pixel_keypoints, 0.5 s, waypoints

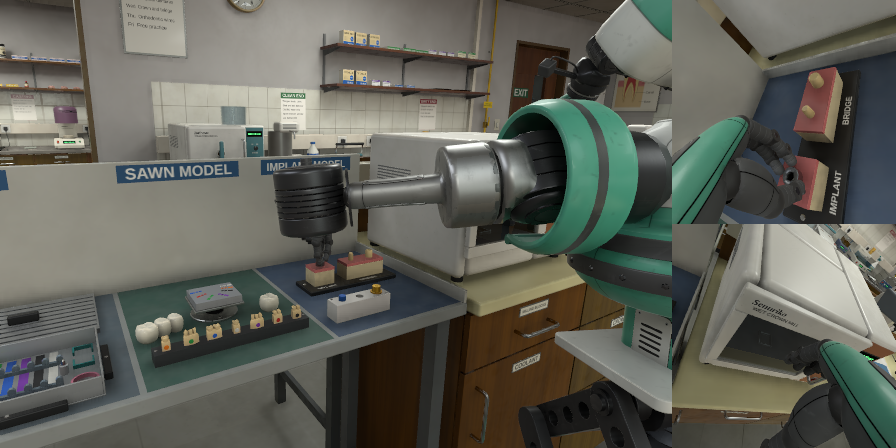R 455 -144 926, -2 97 24, -14 -24 96, 96, tips 15 -12 123, 21 106 124, 4 106 125, -13 107 122, -28 104 102. L -39 82 1050, -1 97 24, -31 23 -92, 16, tips 21 -31 125, 24 -63 126, 5 -62 125, -11 -43 56, -22 -42 51. Base. Camera 411, 2 -97 -24

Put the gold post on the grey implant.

R718311500 L496461463494542457498532472t495507500i500494500m501493500r500502507l501502505 B500500500
